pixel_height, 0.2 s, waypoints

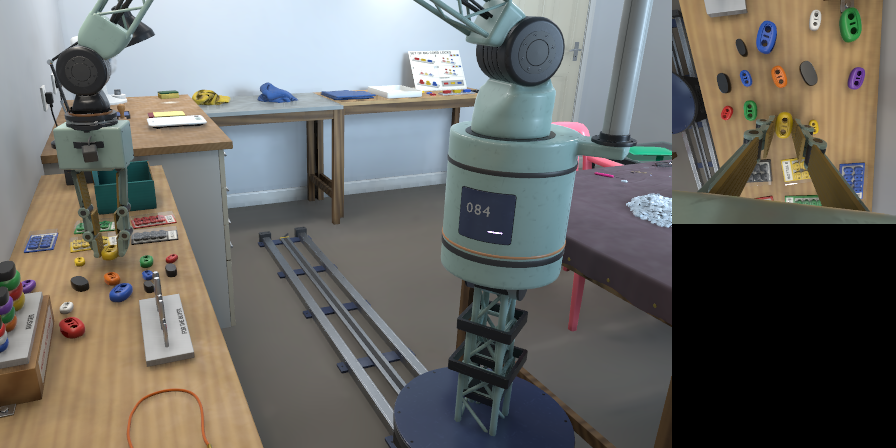R -453 442 1057, 0 100 0, -99 0 -12, 33. Base. Camera 485, 0 35 94, 100 0 0

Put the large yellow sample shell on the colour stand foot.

R111232076500496500492 B500500500
